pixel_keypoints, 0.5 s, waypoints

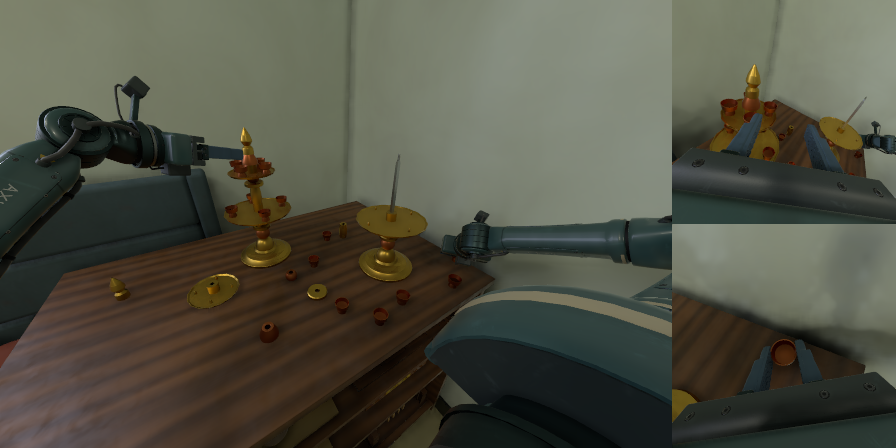R 369 92 678, 30 28 91, 92 19 -35, 32. L -229 -147 464, 52 -18 84, 85 24 -48, 60. Base. Head -39 29. Camera 440, 0 -88 -48

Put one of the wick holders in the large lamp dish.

R646420336616452362623452388 L321383499 B500500500 E499500
